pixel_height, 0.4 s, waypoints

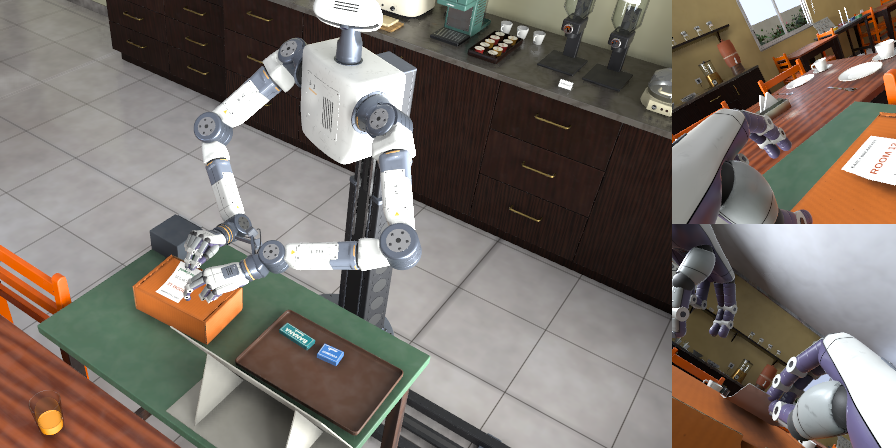R -311 1325 1465, -47 42 -78, -21 -91 -36, 0, tips 15 41 124, 23 52 125, 6 52 125, -10 43 56, -22 42 51. L -262 1296 1324, -52 85 2, 76 45 46, 62, tips 15 -9 124, 24 -85 125, 7 -86 125, -10 -40 66, -21 -39 60. Base. Camera 1445, 4 62 79, 100 -7 0

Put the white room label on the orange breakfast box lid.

R192266115499500500501t501513495i498493498m500493496r500500500l500500500 L201294149500500500501t500500500i500500500m500500500r500500500l500500500 B500500500
